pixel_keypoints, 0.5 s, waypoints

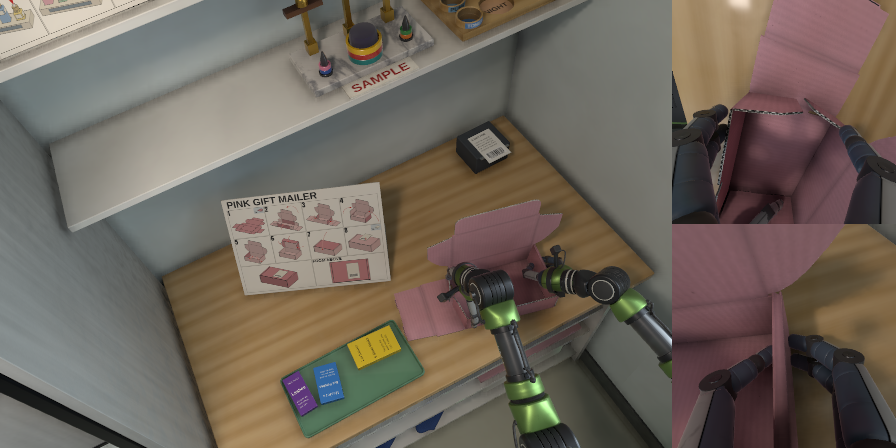R 539 110 1504, -9 -21 97, 97 -23 4, 9, tips 0 -14 143, 12 12 145, -12 13 144. L 326 192 1433, 11 47 87, -43 -77 47, 122, tips 0 71 144, 12 -68 147, -12 -68 147. Base. Camera 1411, -14 -54 -83

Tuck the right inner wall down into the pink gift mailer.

R716592511694570510701567509t500508498i500494498m500496500 L630583503613581500639642504t500496501i500501500m500502501 B500500500
